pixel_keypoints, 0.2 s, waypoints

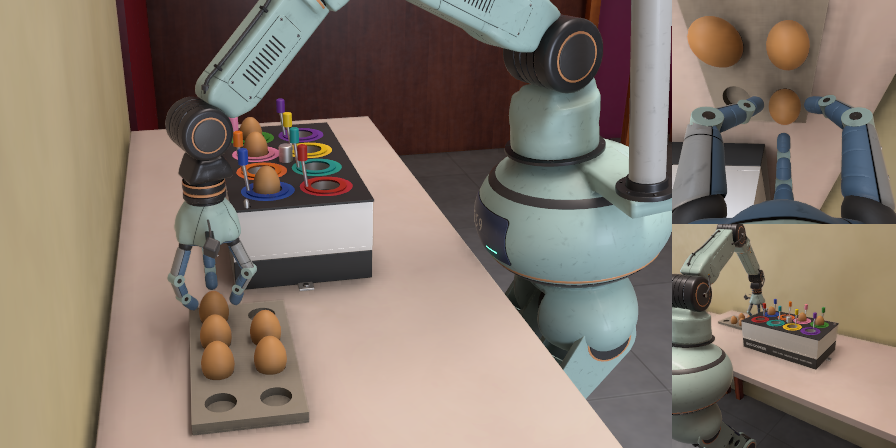R -180 100 1235, 1 91 42, -95 -12 29, 53, tips 0 -34 147, 30 18 147, -30 17 147. Base. Camera 655, -1 -91 -41

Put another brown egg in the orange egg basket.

R372505506402621505354609506t500500499i501501499m499501499 B500500500
